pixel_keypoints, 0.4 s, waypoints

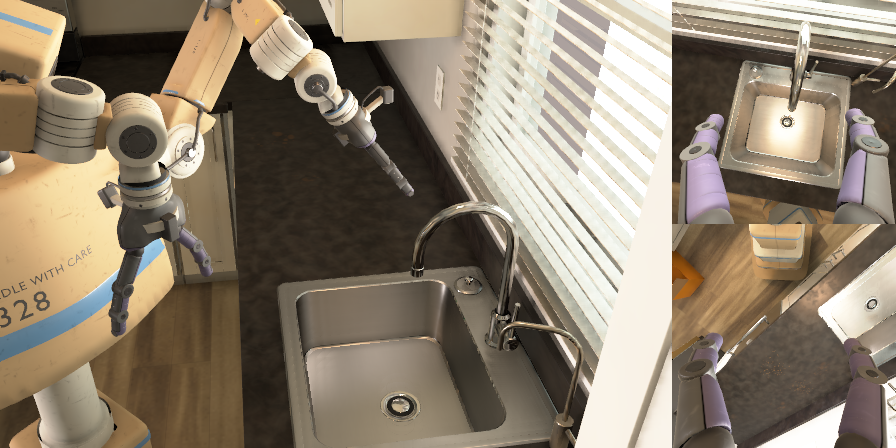R -223 92 894, 0 84 55, 60 -44 67, 126, tips 0 -74 146, 0 74 147. L 95 -97 1226, 55 59 59, 34 50 -80, 126, tips 0 75 146, 0 -74 147. Camera 1937, -1 -84 -55

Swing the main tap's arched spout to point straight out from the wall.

R315488500285648500370563500 L516348499569444499536391499t500500500
